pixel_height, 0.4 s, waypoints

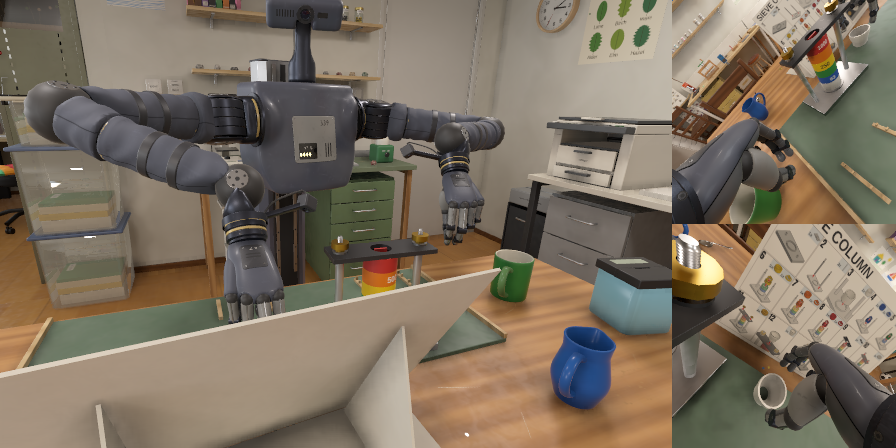R -92 324 474, 0 100 0, 35 0 -94, 66, tips 15 6 124, 24 88 126, 6 87 125, -10 40 66, -21 39 59. L 249 270 764, 0 100 0, -4 0 100, 11, tips 15 -34 124, 24 -60 126, 6 -60 126, -10 -40 66, -21 -39 59. Base. Camera 411, 1 31 95, 100 -2 0

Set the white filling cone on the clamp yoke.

R266339078500500500499t499500500i500500500m500501500r500500500l500500500 L449236140t500500500m500500500r500499500l500500500 B500500500
